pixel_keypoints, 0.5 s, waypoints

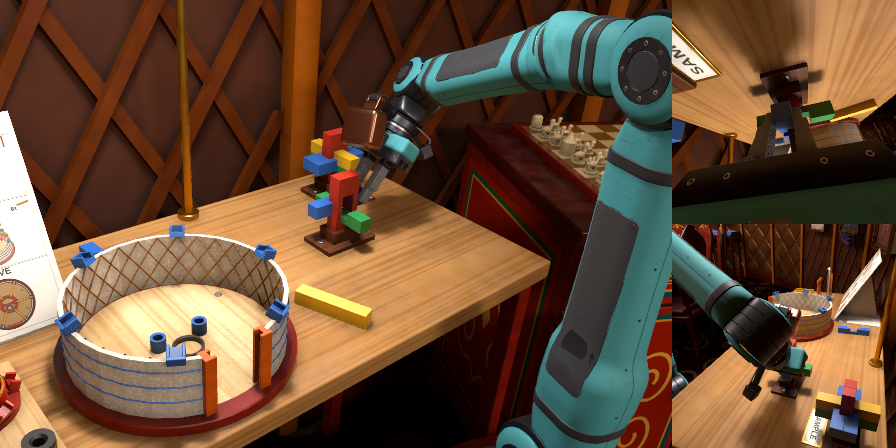R 39 -55 1227, -52 86 0, 66 39 -64, 23. Camera 611, 7 -88 -48

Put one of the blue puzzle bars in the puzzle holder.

R555368500510445504532463496
